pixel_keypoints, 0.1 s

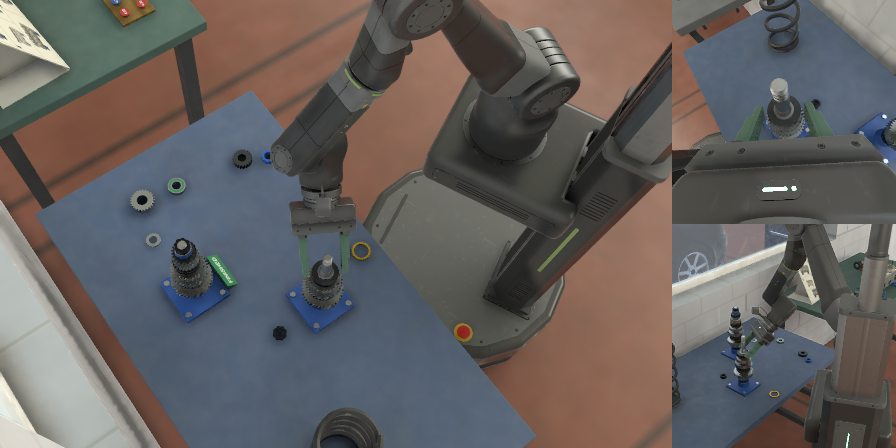R -19 76 1314, 4 93 36, -99 9 -12, 58. Base. Camera 1397, 7 -41 -91

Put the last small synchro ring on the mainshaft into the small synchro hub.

R485442500508534500468539500 B500500500
